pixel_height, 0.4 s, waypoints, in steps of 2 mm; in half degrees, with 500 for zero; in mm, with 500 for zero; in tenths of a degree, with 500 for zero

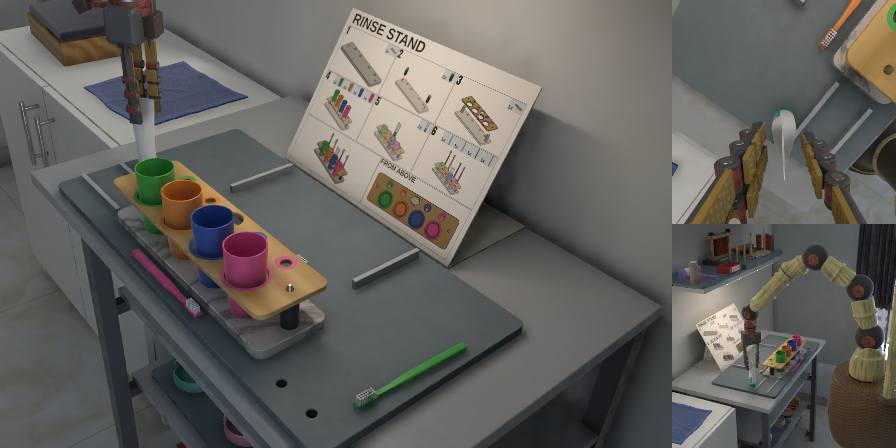R -303 548 1137, 0 100 0, -19 0 -98, 37. Base. Camera 1519, 3 56 83, 100 -5 0

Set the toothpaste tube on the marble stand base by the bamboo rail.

R140105485500500500478 B500500500
